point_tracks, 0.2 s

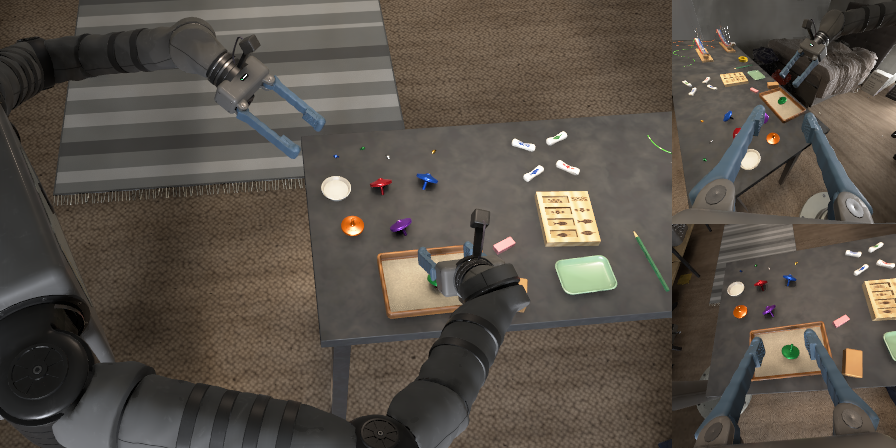R 189 54 1298, -12 -18 98, 99 -11 10, 64. L -56 -156 1328, 78 63 -1, -56 68 -47, 60. Camera 1235, 1 -56 -83
0: (466.2, 271.6, 1.181)
1: (422.1, 257.4, 1.294)
2: (469.8, 251.6, 1.302)
10: (249.5, 90.7, 1.329)
11: (289.4, 148.6, 1.310)
12: (315.9, 119.8, 1.347)

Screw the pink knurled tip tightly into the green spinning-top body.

done
